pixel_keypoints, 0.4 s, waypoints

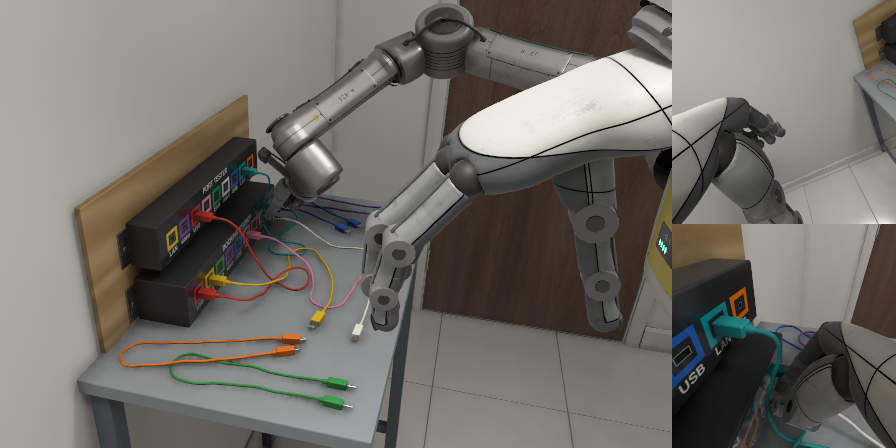R -132 -23 1202, -56 63 53, 28 -46 84, 0, tips 17 40 134, 17 62 136, 7 49 67, -11 46 60. L 92 41 341, -3 89 46, 100 7 -6, 104, tips 9 10 133, 25 -112 135, 6 -113 135, -11 -113 131. Base. Camera 585, 4 -89 -46

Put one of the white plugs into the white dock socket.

R461422503429485503432479503t506541478i509457474m500500500r500500500 L692296502 B500500500
